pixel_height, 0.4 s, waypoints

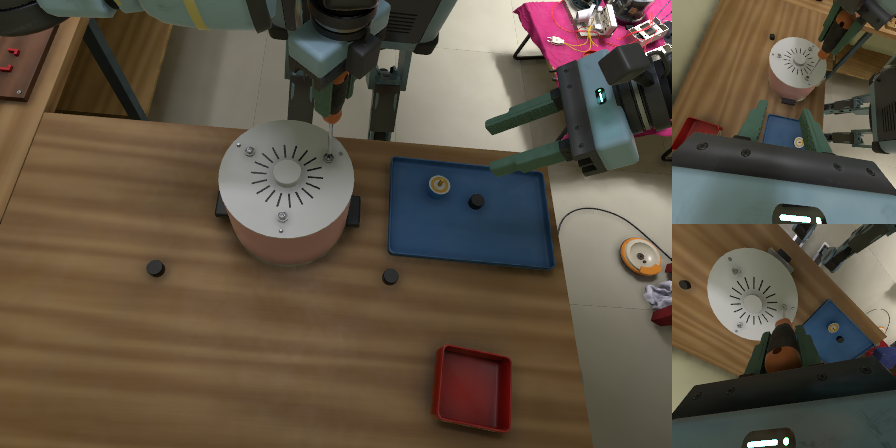R 29 447 371, 0 100 0, 67 0 74, 33. L 216 406 279, -71 71 4, 6 1 100, 46. Base. Camera 730, 6 92 40, 100 -7 0

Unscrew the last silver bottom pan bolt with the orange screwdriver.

R334092289500509500468 L499145323500500500500 B500500500
